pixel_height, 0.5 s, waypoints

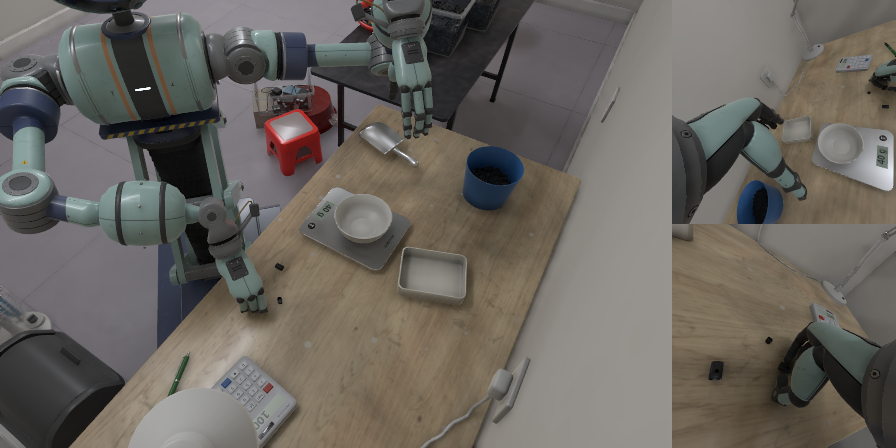R -183 871 472, 1 100 0, 47 0 -88, 10, tips 18 28 106, 18 63 107, 6 43 74, -10 40 66. L 121 572 720, 0 100 0, -23 0 97, 96, tips 15 12 123, 21 -106 124, 4 -106 125, -13 -107 122. Camera 866, -1 79 61, 100 1 0

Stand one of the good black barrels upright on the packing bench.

R255299000500500500491t500507500i500493500m500500499r500500500 L401112294500500500500
